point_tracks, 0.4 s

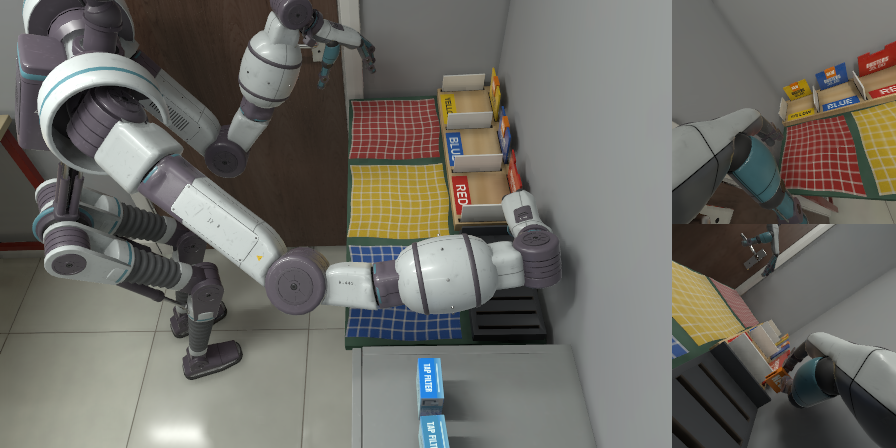R 421 -5 1265, 42 16 89, -17 -95 25, 0, tips 25 73 143, 31 99 156, 7 51 80. L 27 -395 1495, 8 62 78, -91 36 -20, 119, tips 21 14 152, 30 -130 154, 6 -130 154. Base. Camera 1125, -8 -62 -78
0: (516.0, 210.9, 1.158)
1: (524.1, 224.8, 1.263)
2: (521.9, 216.3, 1.268)
3: (0.025, 0.073, 0.143)
4: (0.031, 0.099, 0.156)
5: (0.007, 0.051, 0.080)
10: (342.2, 33.6, 1.401)
11: (321.3, 81.9, 1.481)
12: (369.0, 65.6, 1.509)
13: (0.021, 0.014, 0.152)
14: (0.030, -0.130, 0.154)
15: (0.006, -0.130, 0.154)
base: (0.000, 0.000, 0.000)

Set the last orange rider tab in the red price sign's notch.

0: (503.7, 198.9, 1.135)
1: (514.0, 214.8, 1.239)
2: (512.0, 206.1, 1.244)
3: (0.025, 0.078, 0.141)
4: (0.031, 0.095, 0.156)
5: (0.008, 0.050, 0.081)
10: (342.1, 33.6, 1.401)
11: (321.2, 81.9, 1.481)
12: (368.9, 65.5, 1.508)
